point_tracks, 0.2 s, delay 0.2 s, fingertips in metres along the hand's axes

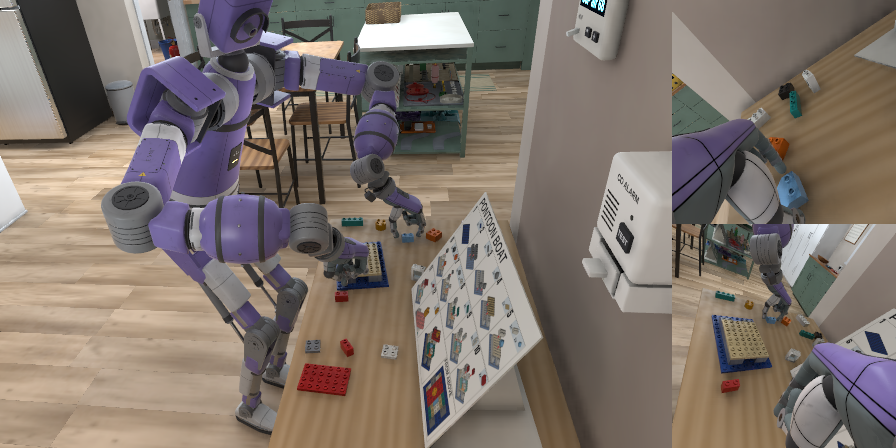R 18 119 1003, 2 82 57, 69 -42 59, 0, tips 21 44 80, 17 48 124, 6 43 74, -10 40 66. L 199 25 1346, 7 85 53, -100 5 5, 29, tips 15 -16 124, 15 -77 126, 6 -43 75, -10 -40 66. Base. Camera 761, -7 -85 -52
0: (343.2, 233.4, 0.936)
1: (340.5, 282.9, 0.998)
2: (347.1, 278.1, 1.009)
3 thumb: (0.021, 0.044, 0.080)
4 index: (0.017, 0.048, 0.124)
5 middle: (0.006, 0.043, 0.074)
6 ring: (-0.010, 0.040, 0.066)
10: (407.0, 194.2, 1.283)
11: (397.9, 232.6, 1.347)
12: (415.7, 231.7, 1.345)
13 thumb: (0.015, -0.016, 0.124)
14 index: (0.015, -0.077, 0.126)
15 middle: (0.006, -0.043, 0.075)
16 ring: (-0.010, -0.040, 0.066)
base: (0.000, 0.000, 0.000)

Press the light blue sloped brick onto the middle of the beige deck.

0: (343.2, 233.6, 0.936)
1: (340.5, 283.0, 0.998)
2: (347.0, 278.2, 1.010)
3 thumb: (0.021, 0.045, 0.081)
4 index: (0.017, 0.049, 0.125)
5 middle: (0.006, 0.043, 0.075)
10: (407.0, 194.3, 1.283)
11: (399.4, 232.6, 1.347)
12: (414.2, 231.8, 1.345)
13 thumb: (0.015, -0.021, 0.124)
14 index: (0.015, -0.072, 0.126)
15 middle: (0.006, -0.044, 0.075)
